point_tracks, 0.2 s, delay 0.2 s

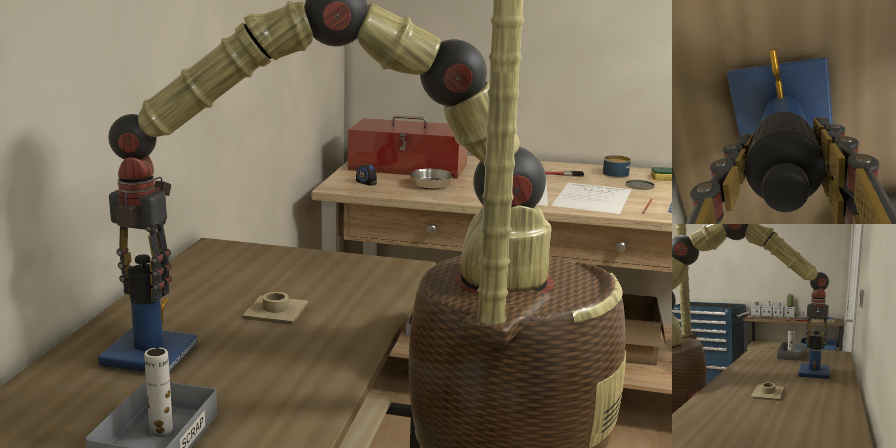R -354 112 1677, 1 95 31, 93 10 -34, 54. Camera 1628, 0 -95 -31
0: (138.3, 222.0, 1.640)
1: (126.0, 281.2, 1.690)
2: (160.6, 286.4, 1.664)

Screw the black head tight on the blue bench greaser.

0: (139.0, 222.3, 1.638)
1: (140.8, 277.6, 1.706)
2: (145.8, 290.5, 1.646)
